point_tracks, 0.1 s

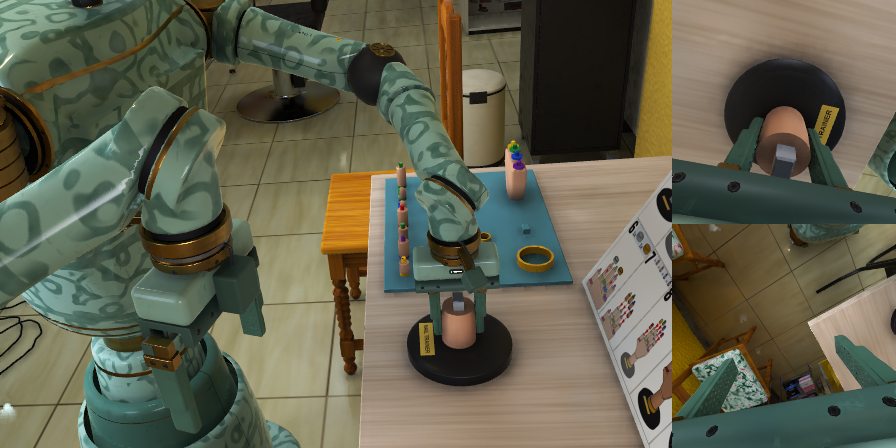R -99 124 621, 11 85 52, 36 -52 77, 110. L 173 140 1010, 13 85 51, -99 7 13, 47. Base. Camera 1463, -11 -85 -52
0: (191.9, 251.8, 0.558)
1: (182.0, 420.6, 0.571)
2: (254.1, 318.7, 0.671)
10: (453.7, 251.7, 0.949)
11: (433.7, 323.5, 1.014)
12: (481.5, 320.9, 1.006)
base: (0.000, 0.000, 0.000)

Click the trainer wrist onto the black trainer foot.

0: (192.0, 251.4, 0.559)
1: (182.2, 420.0, 0.571)
2: (254.2, 318.3, 0.672)
10: (453.7, 251.6, 0.950)
11: (428.4, 323.3, 1.017)
12: (485.4, 320.5, 1.007)
